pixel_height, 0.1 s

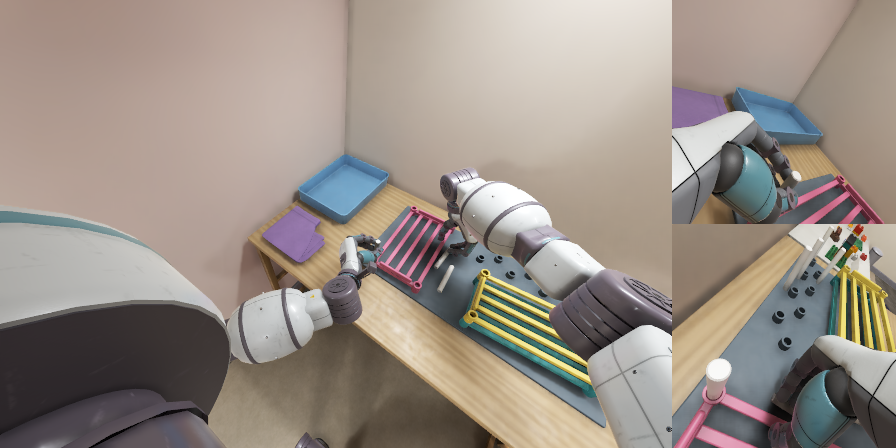R 396 709 536, -23 96 18, 70 29 -65, 29, tips 21 33 153, 29 80 154, 6 83 154. L 122 640 464, 74 47 49, 55 0 -83, 7, tips 24 -44 152, 31 -73 154, 5 -70 154. Base. Camera 759, 0 75 66, 100 0 0

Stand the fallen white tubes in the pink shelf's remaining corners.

R450244046501500502502t500500500i501505501m500500500 L374246119500500500493t506469487i499521492m501509496 B500500500
